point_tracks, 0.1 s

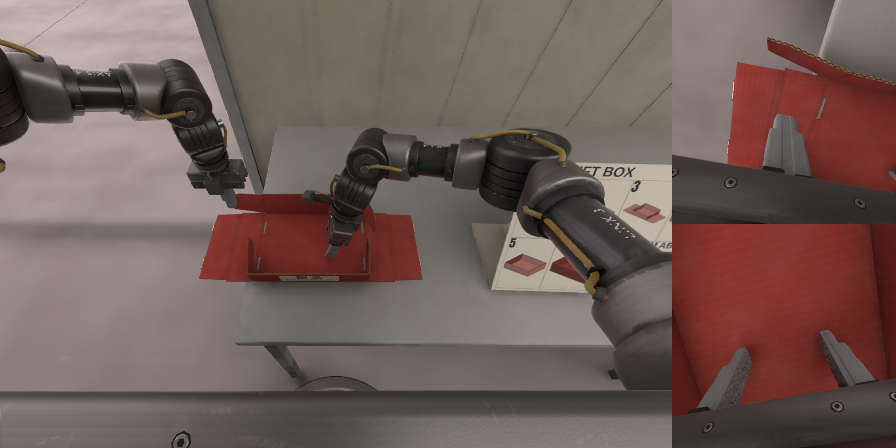R -15 42 739, -26 55 79, 0 -82 57, 72. L -256 -53 705, 0 58 82, 100 0 -1, 0. Base. Head 0 55. Camera 1445, 0 -58 -82
0: (342.3, 212.3, 0.644)
1: (328.9, 255.4, 0.712)
2: (329.4, 224.8, 0.765)
10: (213.5, 164.8, 0.607)
11: (234.6, 201.2, 0.705)
12: (226.5, 201.2, 0.705)
base: (0.000, 0.000, 0.000)
head: (-0.001, 0.959)

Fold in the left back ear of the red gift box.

0: (342.2, 214.7, 0.650)
1: (328.9, 257.2, 0.718)
2: (329.4, 226.7, 0.771)
10: (220.7, 151.8, 0.632)
11: (240.1, 188.7, 0.730)
12: (232.2, 188.6, 0.730)
